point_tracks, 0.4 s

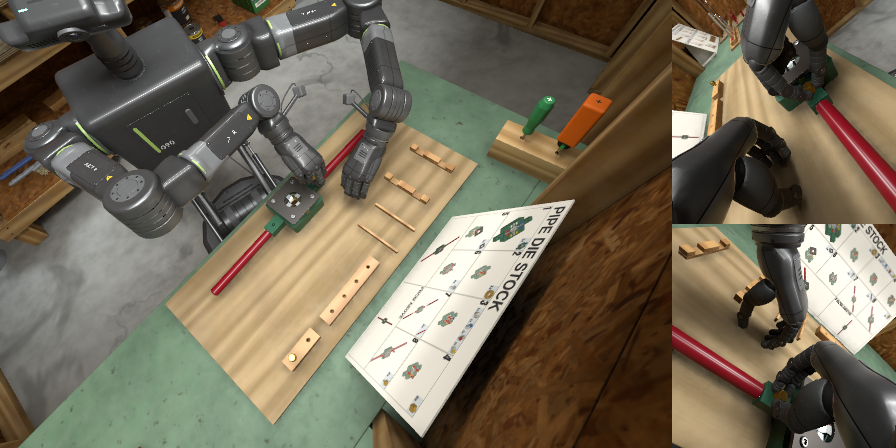R -57 -119 813, 10 46 88, 76 54 -36, 6, tips 14 34 124, 23 54 125, 5 57 125, -10 43 56, -22 41 51. L 57 -109 828, 10 40 91, 64 -73 25, 36, tips 15 -22 124, 21 -72 125, 4 -72 125, -13 -73 122, -28 -75 109. Base. Camera 742, -10 -40 -91
0: (304.5, 145.2, 0.707)
1: (309.2, 174.3, 0.818)
2: (316.8, 179.3, 0.808)
3: (0.014, 0.034, 0.124)
4: (0.023, 0.054, 0.125)
5: (0.005, 0.057, 0.125)
6: (-0.010, 0.043, 0.056)
7: (-0.022, 0.041, 0.051)
10: (354.5, 153.7, 0.719)
11: (363.3, 174.0, 0.835)
12: (350.1, 188.7, 0.821)
13: (0.015, -0.022, 0.124)
14: (0.021, -0.072, 0.125)
15: (0.004, -0.072, 0.125)
16: (-0.013, -0.073, 0.122)
17: (-0.028, -0.075, 0.109)
base: (0.000, 0.000, 0.000)

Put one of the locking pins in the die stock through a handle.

0: (304.3, 144.1, 0.702)
1: (308.7, 173.3, 0.814)
2: (317.0, 178.8, 0.803)
3: (0.014, 0.033, 0.124)
4: (0.023, 0.055, 0.125)
5: (0.005, 0.058, 0.125)
7: (-0.021, 0.041, 0.051)
10: (354.4, 154.4, 0.724)
11: (363.0, 174.3, 0.840)
12: (349.6, 189.2, 0.826)
13: (0.018, -0.021, 0.125)
14: (0.021, -0.072, 0.126)
15: (0.004, -0.071, 0.125)
